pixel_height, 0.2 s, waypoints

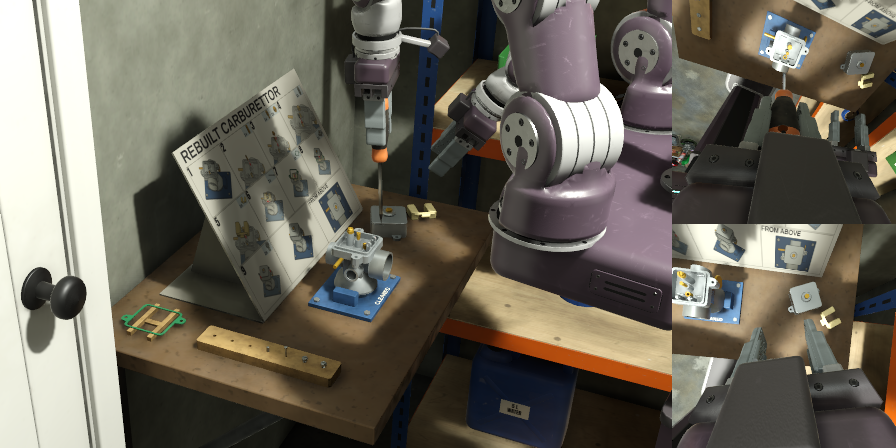R 196 663 1454, -53 83 20, 14 -14 98, 51. L 79 553 1301, 7 100 3, 24 -5 97, 33. Base. Camera 852, 1 48 88, 100 -3 0

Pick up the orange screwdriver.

R441155181495504493500 L366127298498530506490 B500500500
